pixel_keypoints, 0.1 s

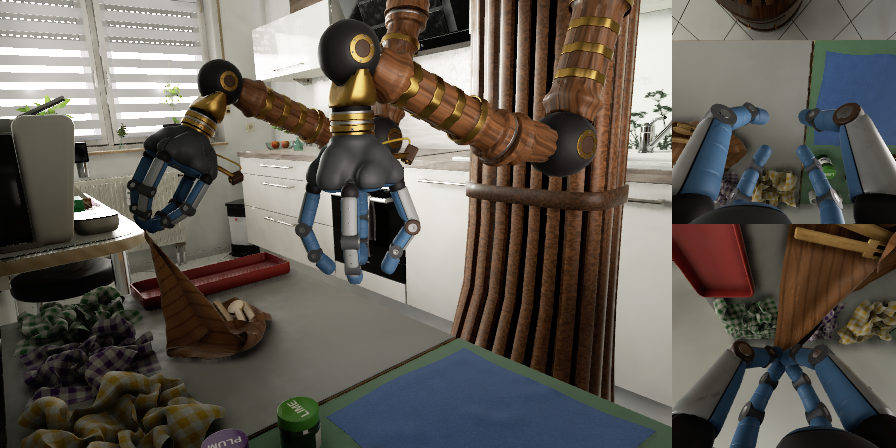R -324 -2 797, -40 91 -14, -7 -18 -98, 7, tips 0 -14 177, 7 -1 174, 1 13 175, -10 1 175. L 31 54 654, 5 97 22, 99 -2 -15, 64, tips 0 42 179, 42 0 179, 0 -42 179, -42 0 179. Base. Camera 1100, -5 -97 -22

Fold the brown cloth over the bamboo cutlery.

R347395501316486492311482500t500508496i491501495m499489493r511499493 L517430500552554499490555500t500500500i500500500m500500500r499500500 B500500500
